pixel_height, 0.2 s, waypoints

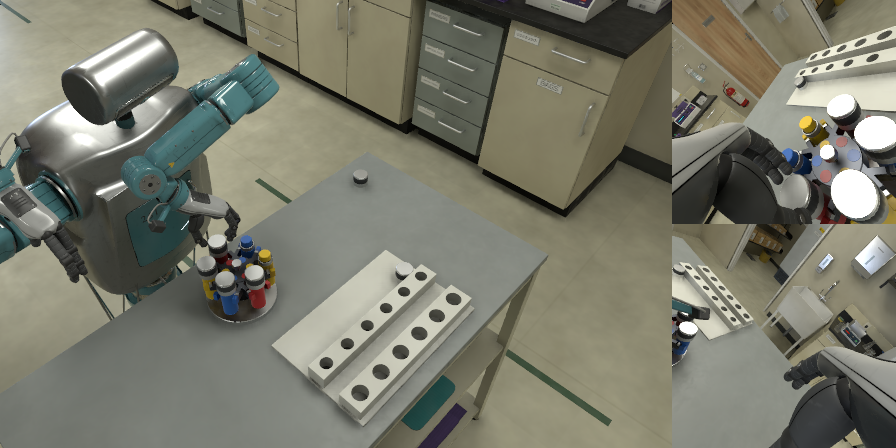R -463 694 625, 0 100 0, 82 0 -57, 96, tips 15 -12 123, 21 106 124, 4 106 125. L -253 866 833, 0 100 2, -93 1 -38, 40, tips 16 -19 124, 21 -75 125, 4 -74 125. Base. Camera 1016, 0 70 71, 100 -1 0

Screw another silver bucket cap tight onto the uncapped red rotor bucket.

R056255322500499500500t500500500i500500500 L216240142500475500481t500492499i500506500m500505500 B500500500
